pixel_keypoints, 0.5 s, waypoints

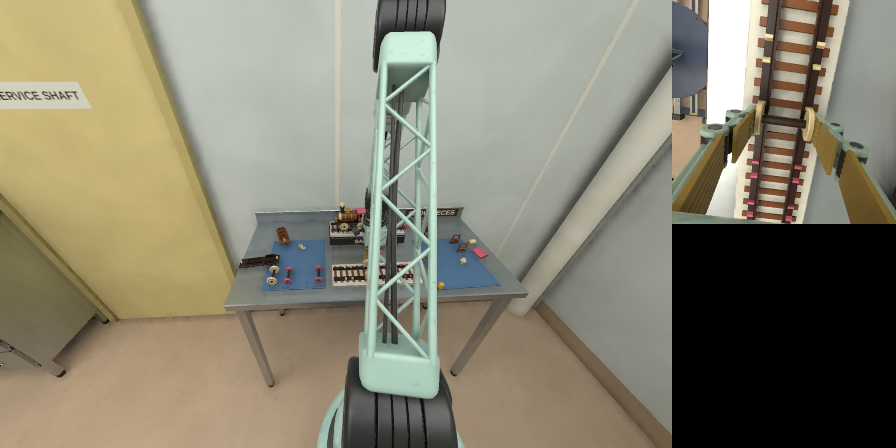R 149 188 1007, 0 82 57, -5 -57 82, 74. Base. Camera 1691, 0 -82 -57

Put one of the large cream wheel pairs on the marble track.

R534531501534575493530549508 B500500500
